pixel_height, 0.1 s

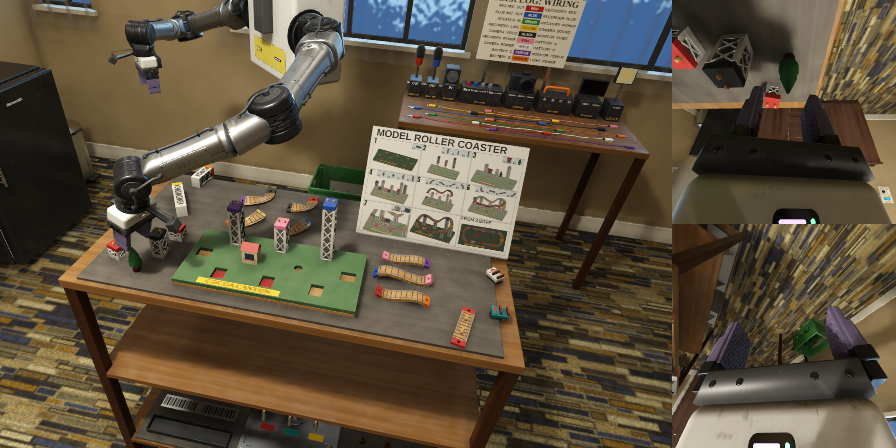R -620 574 1579, 0 100 0, -56 0 83, 94. L -433 669 841, -22 97 10, -44 0 -90, 48. Base. Camera 782, 4 58 81, 100 -6 0

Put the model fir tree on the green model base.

R149084207500500500500 L129238107501496501500 B500500500
